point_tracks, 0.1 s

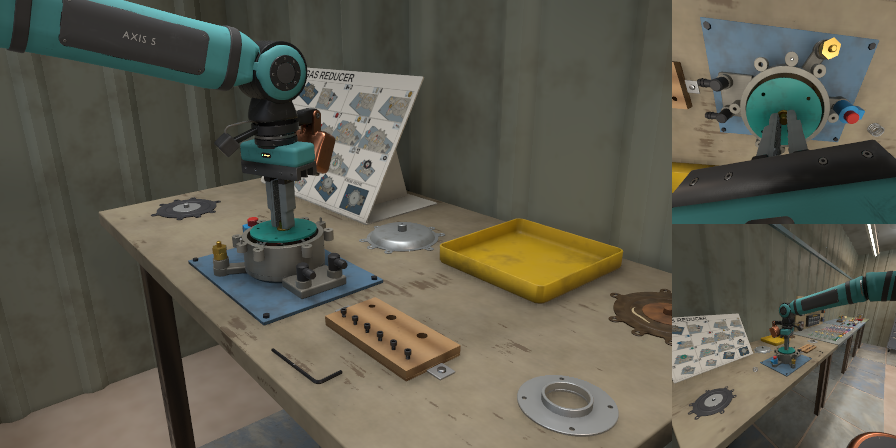R -83 -7 904, 5 94 34, -81 -16 57, 11. Base. Camera 383, -5 -94 -34
0: (275.4, 142.0, 0.863)
1: (289.3, 219.8, 0.895)
2: (274.4, 216.7, 0.912)
base: (0.000, 0.000, 0.000)

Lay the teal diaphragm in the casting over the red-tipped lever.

0: (274.1, 145.6, 0.866)
1: (287.2, 222.8, 0.899)
2: (273.5, 219.9, 0.915)
